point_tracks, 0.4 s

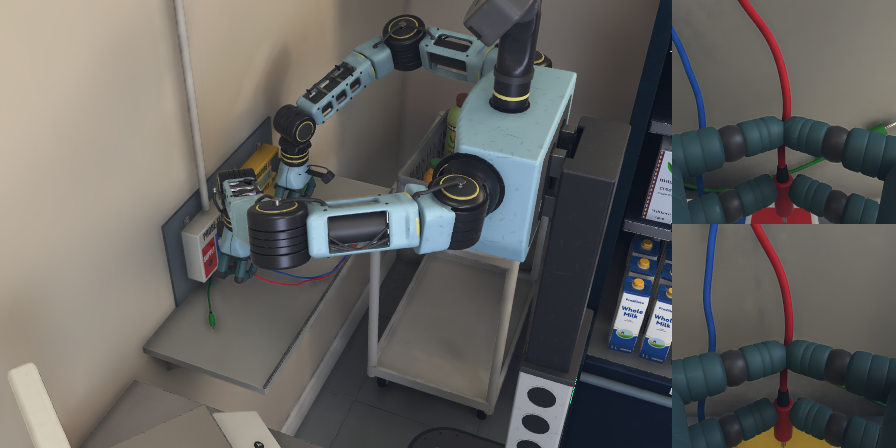R -91 -33 1797, -3 78 63, -39 57 -72, 0, tips 19 -5 109, 19 7 110, -19 10 109, -19 -11 109. L -186 103 1623, -2 78 63, -38 58 -72, 0, tips 19 6 109, 19 -7 109, -19 -11 109, -19 10 109. Camera 1152, -1 -79 -62
0: (293.7, 163.9, 1.721)
1: (295.9, 205.7, 1.804)
2: (292.0, 210.8, 1.790)
3: (0.019, -0.005, 0.109)
4: (0.019, 0.007, 0.110)
5: (-0.019, 0.010, 0.109)
6: (-0.019, -0.011, 0.109)
10: (239.3, 228.4, 1.547)
11: (240.0, 277.6, 1.615)
12: (244.6, 271.4, 1.630)
13: (0.019, 0.006, 0.109)
14: (0.019, -0.007, 0.109)
15: (-0.019, -0.011, 0.109)
16: (-0.019, 0.010, 0.109)

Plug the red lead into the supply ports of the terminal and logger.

0: (293.8, 163.8, 1.721)
1: (296.0, 205.6, 1.804)
2: (292.1, 210.6, 1.790)
3: (0.019, -0.003, 0.107)
4: (0.019, 0.003, 0.107)
5: (-0.019, 0.007, 0.107)
6: (-0.019, -0.008, 0.107)
10: (239.0, 228.2, 1.548)
11: (239.3, 277.2, 1.617)
12: (244.1, 271.1, 1.631)
13: (0.019, 0.003, 0.107)
14: (0.019, -0.002, 0.106)
15: (-0.019, -0.007, 0.107)
16: (-0.019, 0.007, 0.107)
